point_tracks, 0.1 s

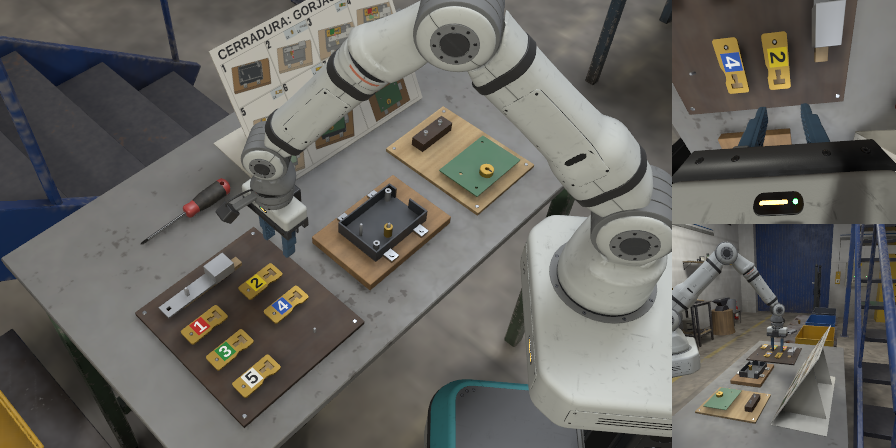R -98 29 1316, 1 62 79, -69 -56 45, 42. Base. Camera 1124, 0 -62 -78
0: (272.7, 194.6, 1.221)
1: (289.9, 250.1, 1.302)
2: (266.1, 229.5, 1.329)
base: (0.000, 0.000, 0.000)

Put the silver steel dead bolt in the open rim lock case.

0: (238.7, 203.0, 1.212)
1: (257.8, 258.5, 1.292)
2: (234.4, 237.6, 1.320)
